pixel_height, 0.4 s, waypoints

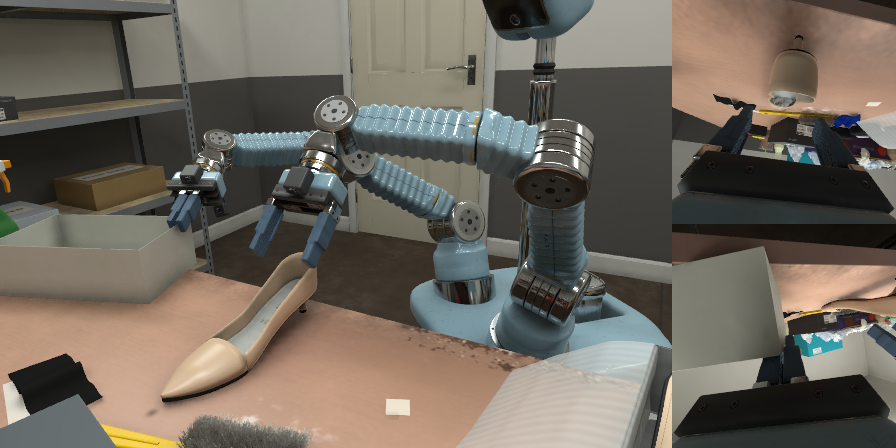R -298 273 856, -17 40 -90, 98 0 -18, 7. L -86 261 660, -39 69 -61, 84 0 -54, 82. Camera 370, -2 32 95, 100 5 0

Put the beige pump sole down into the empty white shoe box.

R178221098500500500493
